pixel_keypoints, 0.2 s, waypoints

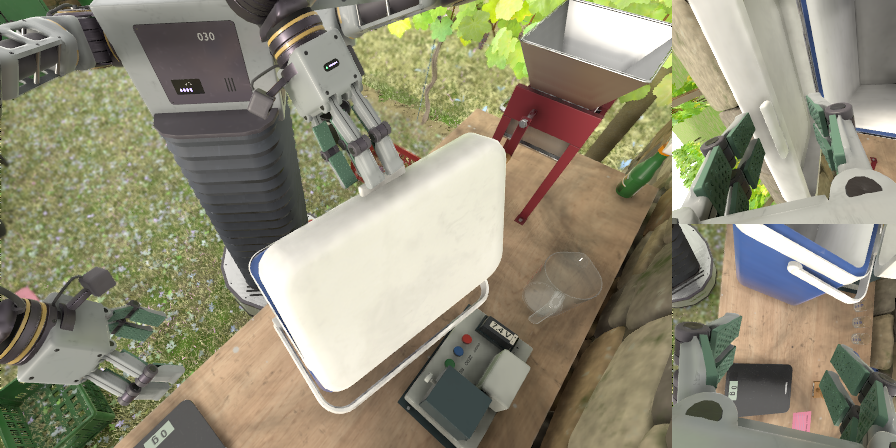R -251 180 465, 47 43 77, 57 52 -64, 90. L 37 -71 411, 49 81 31, -40 -10 91, 56. Camera 840, -3 -57 -82

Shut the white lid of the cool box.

R228669499 L460286605496412604525400569
